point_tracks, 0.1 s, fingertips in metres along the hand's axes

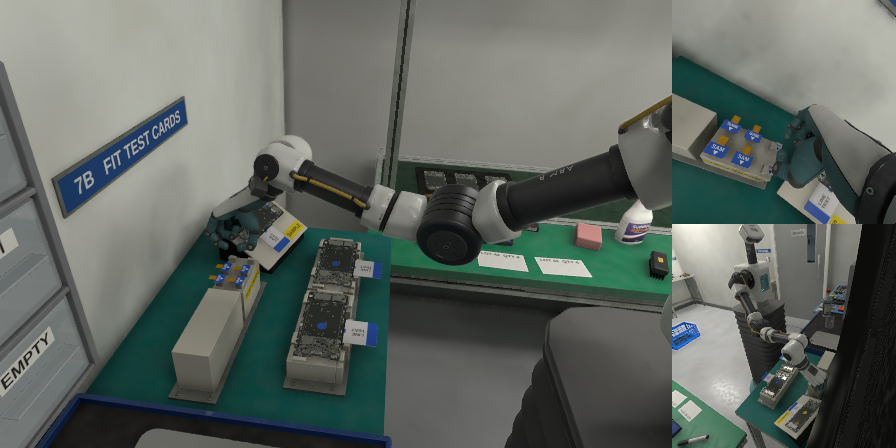R -201 53 883, -5 92 39, -98 -12 16, 8, tips 18 31 106, 18 63 108, 6 43 74, -10 40 66, -22 39 60. Base. Camera 594, 4 -86 -51
0: (230.3, 192.1, 0.837)
1: (239.1, 251.0, 0.881)
2: (225.9, 249.2, 0.885)
3 thumb: (0.018, 0.031, 0.106)
4 index: (0.018, 0.063, 0.108)
5 middle: (0.006, 0.043, 0.074)
6 ring: (-0.010, 0.040, 0.066)
7 little: (-0.022, 0.039, 0.060)
base: (0.000, 0.000, 0.000)

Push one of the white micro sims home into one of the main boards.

0: (229.7, 194.2, 0.840)
1: (238.7, 252.8, 0.884)
2: (225.4, 250.9, 0.889)
3 thumb: (0.018, 0.030, 0.106)
4 index: (0.017, 0.063, 0.108)
5 middle: (0.006, 0.043, 0.075)
6 ring: (-0.010, 0.040, 0.067)
7 little: (-0.021, 0.039, 0.060)
